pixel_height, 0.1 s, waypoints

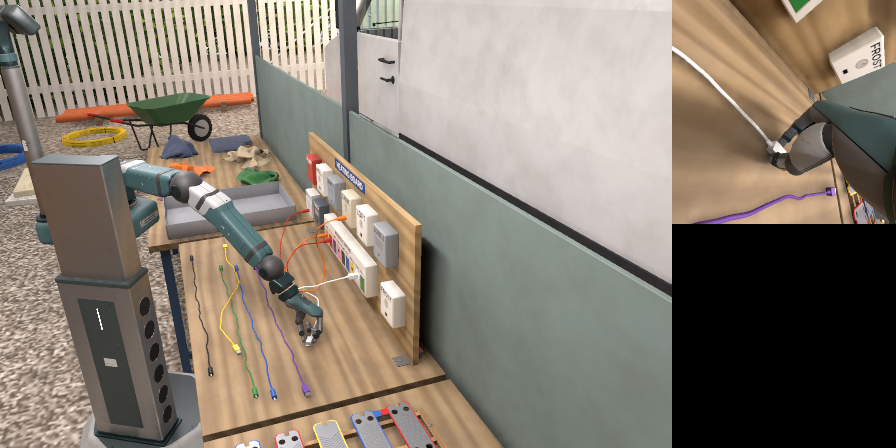R -115 949 1335, -5 97 -25, 98 0 -21, 3, tips 15 33 124, 16 59 125, 6 43 73. Base. Camera 964, -2 40 92, 100 4 0

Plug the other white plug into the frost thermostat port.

R309336021500501500497t500509497i502491497m500500497 B500500500
